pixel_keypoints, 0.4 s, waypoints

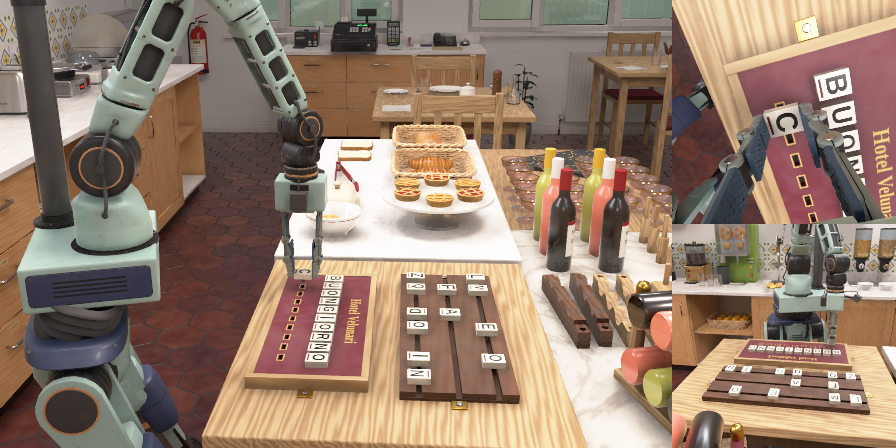R -65 82 1517, 1 95 32, 100 2 -8, 35. Base. Camera 629, -1 -95 -33

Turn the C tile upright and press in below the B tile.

R464478503454564503477565503 B500500500
